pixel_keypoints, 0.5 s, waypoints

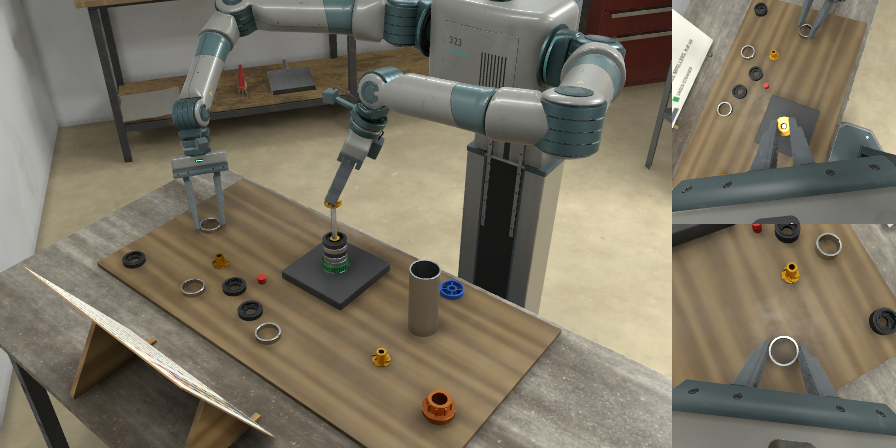R -305 -6 1716, 13 97 23, -97 17 -18, 51. L -5 -61 1440, -34 71 62, 22 -57 79, 18. Base. Camera 1913, -4 -81 -58

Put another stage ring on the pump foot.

R362399486384470485358476486 L518385500498448498495459502 B500500500
